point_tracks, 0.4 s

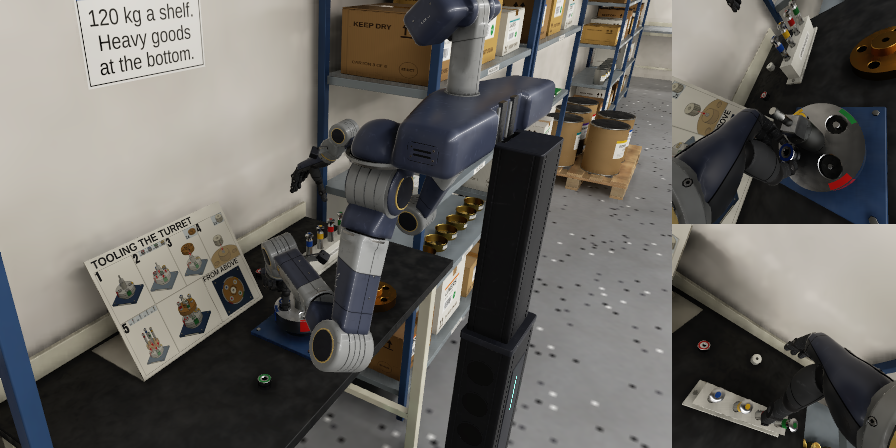R -83 -93 1689, -2 90 43, -81 -27 51, 96, tips 15 -12 123, 21 106 124, 4 106 125, -13 107 122, -28 104 102. L -132 196 1424, -2 90 43, 17 43 -89, 14, tips 16 -25 124, 15 -64 125, 7 -45 63, -10 -42 56, -22 -41 51. Base. Camera 892, 2 -90 -44
0: (307.7, 154.4, 1.637)
1: (323.0, 196.9, 1.659)
2: (292.7, 187.7, 1.719)
3: (0.015, -0.012, 0.123)
4: (0.021, 0.106, 0.124)
5: (0.004, 0.106, 0.125)
6: (-0.013, 0.107, 0.122)
7: (-0.028, 0.104, 0.102)
10: (282.5, 258.7, 1.372)
11: (283.9, 303.5, 1.409)
12: (282.8, 296.1, 1.440)
13: (0.016, -0.025, 0.124)
14: (0.015, -0.064, 0.125)
15: (0.007, -0.045, 0.063)
16: (-0.010, -0.042, 0.056)
17: (-0.022, -0.041, 0.051)
base: (0.000, 0.000, 0.000)

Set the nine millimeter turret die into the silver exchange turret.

0: (307.8, 154.4, 1.637)
1: (323.1, 196.9, 1.659)
2: (292.8, 187.7, 1.719)
10: (282.7, 260.6, 1.374)
11: (283.9, 303.8, 1.417)
12: (283.2, 299.4, 1.435)
13: (0.018, -0.041, 0.120)
14: (0.017, -0.049, 0.120)
16: (-0.011, -0.042, 0.056)
17: (-0.021, -0.040, 0.051)
